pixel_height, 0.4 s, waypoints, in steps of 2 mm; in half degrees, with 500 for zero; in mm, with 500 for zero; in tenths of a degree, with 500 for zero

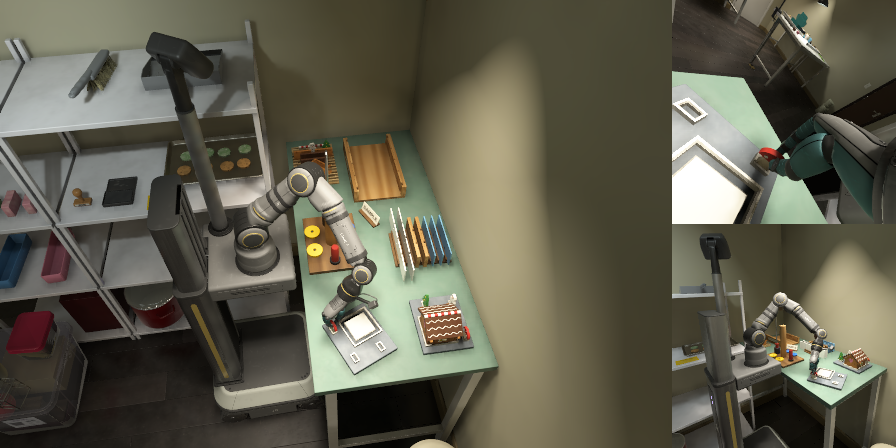R -24 1335 720, -3 100 -2, -88 -4 -48, 0, tips 13 30 105, 13 48 106, 6 37 56. Base. Camera 2243, -1 77 64, 100 1 0

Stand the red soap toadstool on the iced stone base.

R332321456500500500508t500493500i499507500m500500501
